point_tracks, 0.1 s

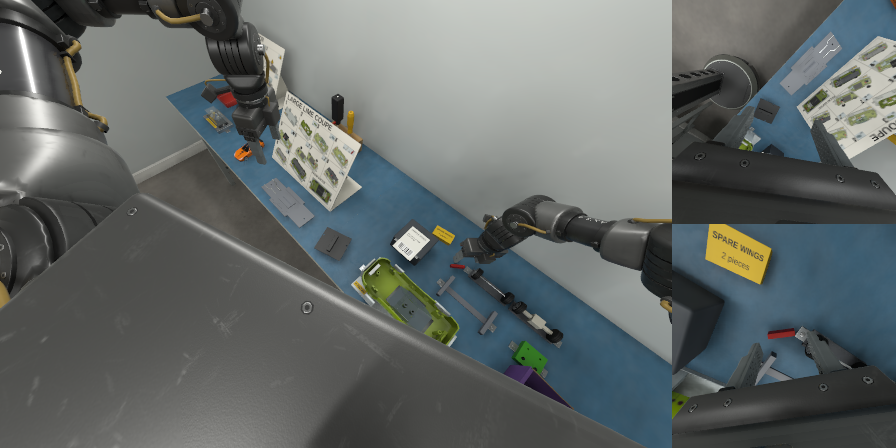R 447 119 767, 0 48 87, 100 2 -1, 62. L -169 -194 565, 0 49 87, 26 -84 47, 80. Base. Camera 1617, 0 -49 -87
0: (486.9, 243.8, 0.662)
1: (454.0, 257.8, 0.768)
2: (478.4, 258.3, 0.767)
10: (252.3, 99.2, 0.460)
11: (275.4, 132.5, 0.588)
12: (259.3, 159.6, 0.541)
base: (0.000, 0.000, 0.000)

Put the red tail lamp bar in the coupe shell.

0: (480.8, 247.3, 0.681)
1: (449.4, 259.8, 0.788)
2: (473.6, 262.2, 0.783)
10: (252.2, 99.2, 0.460)
11: (275.4, 132.5, 0.588)
12: (259.2, 159.6, 0.541)
